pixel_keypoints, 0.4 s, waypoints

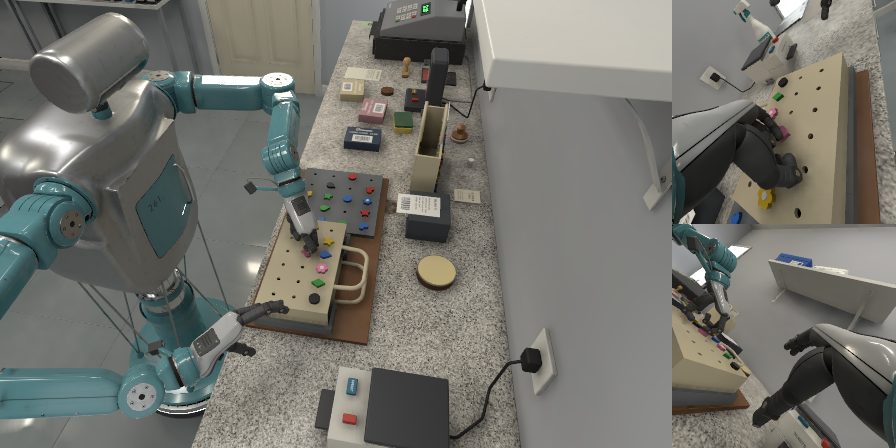R -134 197 790, 66 14 74, 52 -80 -30, 96, tips 15 -12 123, 21 106 124, 4 106 125. L -79 54 1029, 0 70 72, -56 -60 58, 15, tips 17 -25 106, 18 -66 104, 7 -44 74. Base. Camera 859, 0 -70 -72

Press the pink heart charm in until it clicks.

R373661500415690500444622500 L471452503468497507478512504t499502500i498492506m500500500 B500500500
